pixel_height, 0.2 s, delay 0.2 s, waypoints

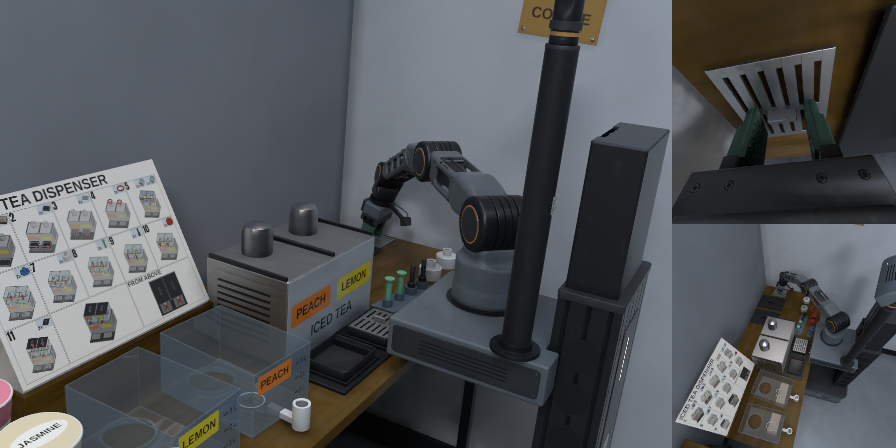R 145 711 1977, -20 97 13, -54 0 -84, 42. Base. Camera 733, 2 33 94, 100 -6 0

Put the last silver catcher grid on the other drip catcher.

R370232022500500500459 B499500500
